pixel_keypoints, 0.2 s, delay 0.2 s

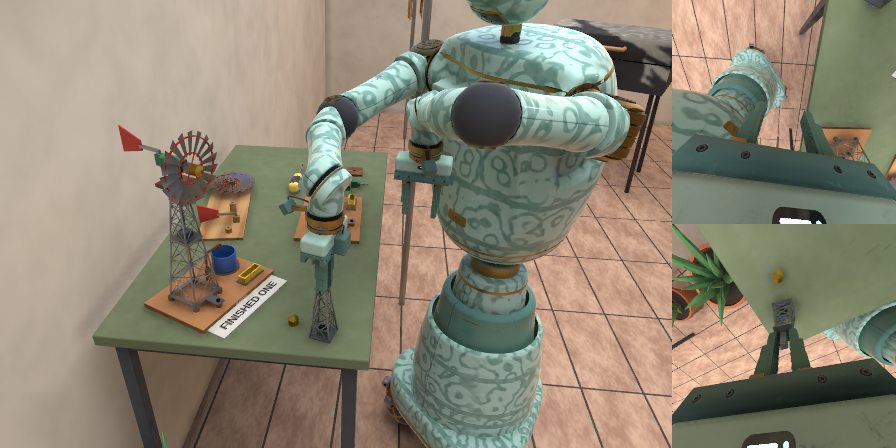R -22 107 980, -2 85 52, 37 -48 80, 16. L 177 -30 1102, -1 87 50, -96 -15 24, 50. Base. Camera 729, 0 -86 -51

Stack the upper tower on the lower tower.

R488498497485584504489575491 L587399500 B500500500
